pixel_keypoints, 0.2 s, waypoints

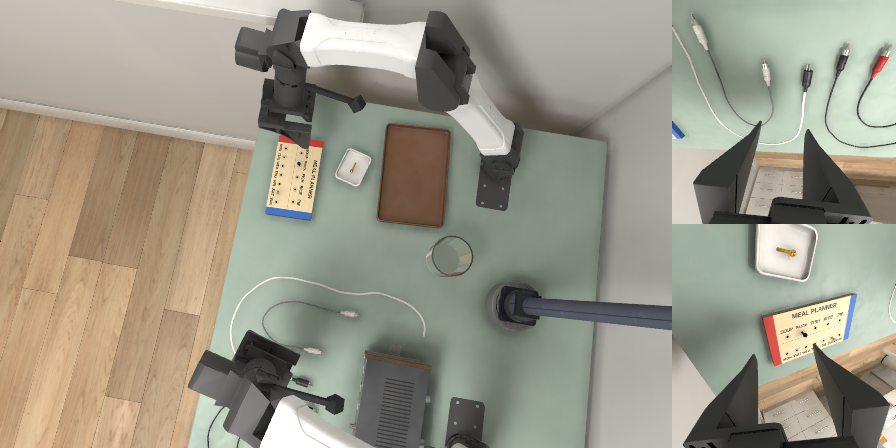R -59 -194 932, -15 49 86, -6 86 -51, 72. L -98 271 825, -11 2 99, -45 89 -7, 56. Camera 954, -1 -18 -98

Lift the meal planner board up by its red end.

R470296519464341514461388508 L447724517435712515456666513
